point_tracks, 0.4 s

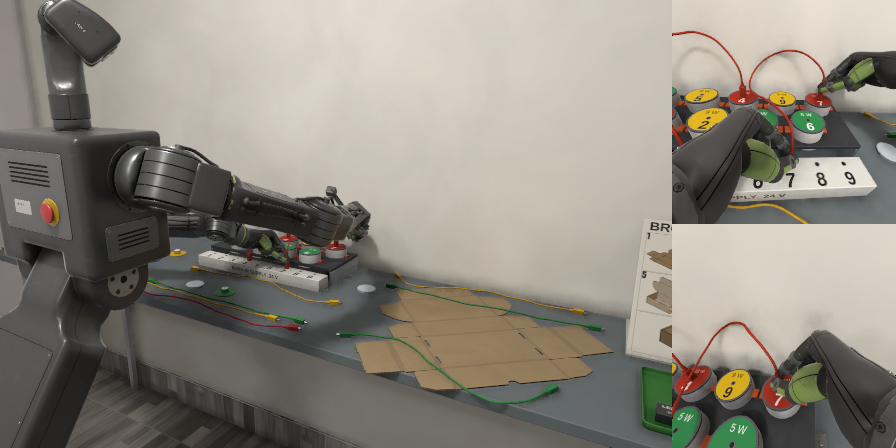R 6 39 1512, -51 54 67, 60 -34 73, 0, tips 20 37 125, 18 52 126, 6 45 63, -10 42 57, -21 41 51. L -150 100 1449, 69 72 10, -27 38 -88, 0, tips 20 -36 124, 18 -52 125, 6 -45 63, -10 -41 57, -22 -41 51. Base. Camera 1339, 0 -97 -26
0: (358.0, 214.0, 1.431)
1: (335.0, 236.9, 1.505)
2: (338.8, 234.5, 1.519)
3: (0.020, 0.037, 0.125)
4: (0.018, 0.052, 0.126)
5: (0.006, 0.045, 0.063)
6: (-0.010, 0.042, 0.057)
7: (-0.021, 0.041, 0.051)
10: (255.0, 227.6, 1.438)
11: (282.5, 258.5, 1.440)
12: (285.0, 255.5, 1.458)
13: (0.020, -0.036, 0.124)
14: (0.018, -0.052, 0.125)
15: (0.006, -0.045, 0.063)
16: (-0.010, -0.041, 0.057)
17: (-0.022, -0.041, 0.051)
base: (0.000, 0.000, 0.000)

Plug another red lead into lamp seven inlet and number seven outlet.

0: (357.6, 221.4, 1.435)
1: (335.0, 244.8, 1.507)
2: (338.6, 242.0, 1.522)
3: (0.017, 0.055, 0.118)
4: (0.020, 0.034, 0.118)
6: (-0.010, 0.042, 0.056)
10: (254.6, 235.6, 1.446)
11: (281.3, 266.9, 1.449)
12: (284.0, 263.7, 1.466)
13: (0.016, -0.042, 0.123)
14: (0.018, -0.046, 0.123)
15: (0.006, -0.045, 0.066)
16: (-0.010, -0.043, 0.059)
17: (-0.021, -0.041, 0.053)
